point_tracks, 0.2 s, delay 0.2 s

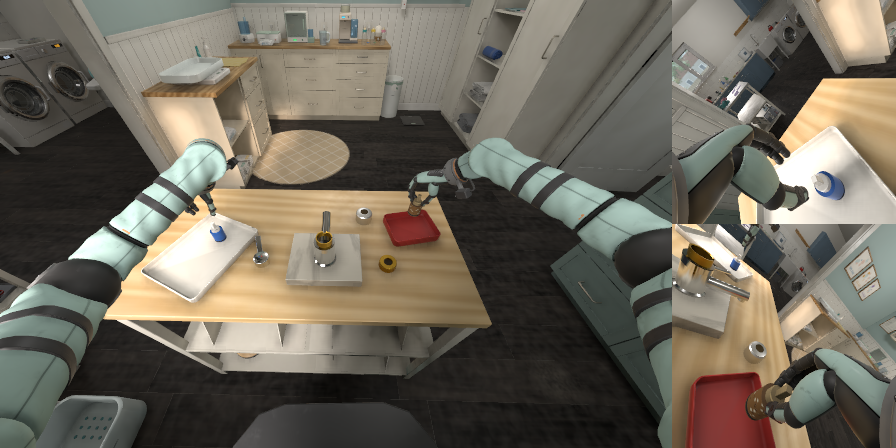R 234 -68 640, -5 65 76, -75 -52 41, 17, tips 12 23 104, 17 54 105, 3 52 104. L -364 -36 614, -1 69 73, 98 16 -14, 41, tips 13 -13 104, 18 -66 105, 4 -66 105. Camera 1353, 0 -68 -73
0: (432.9, 163.1, 0.549)
1: (423.0, 202.2, 0.632)
2: (411.3, 196.0, 0.647)
3: (0.012, 0.023, 0.104)
4: (0.017, 0.054, 0.105)
5: (0.003, 0.052, 0.104)
10: (180.8, 172.8, 0.527)
11: (212.3, 211.7, 0.610)
12: (192.5, 208.4, 0.618)
13: (0.013, -0.013, 0.104)
14: (0.018, -0.066, 0.105)
15: (0.004, -0.066, 0.105)

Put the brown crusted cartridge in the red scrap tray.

0: (428.5, 183.8, 0.602)
1: (417.9, 216.1, 0.688)
2: (411.7, 212.2, 0.698)
3: (0.014, 0.038, 0.100)
4: (0.017, 0.042, 0.101)
5: (0.003, 0.049, 0.103)
10: (180.6, 173.4, 0.527)
11: (212.5, 211.7, 0.611)
12: (192.5, 208.7, 0.619)
